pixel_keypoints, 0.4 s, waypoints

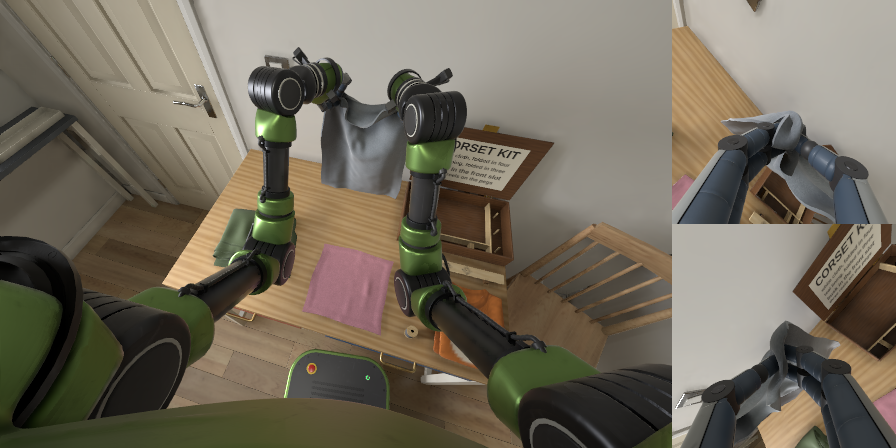R 163 -276 617, 20 -21 96, 50 86 9, 0, tips 0 -11 145, 12 4 147, -12 4 147. L -4 -317 645, 20 -21 96, 79 -55 -28, 0, tips 0 12 144, 12 -1 145, -12 -3 147. Base. Head 8 58. Camera 1669, 0 -53 -85

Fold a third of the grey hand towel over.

R564333479561341482565352482t500525486i500480488m500480489 L480316489496329490489337491t500476488i500514492m500522488 E499500
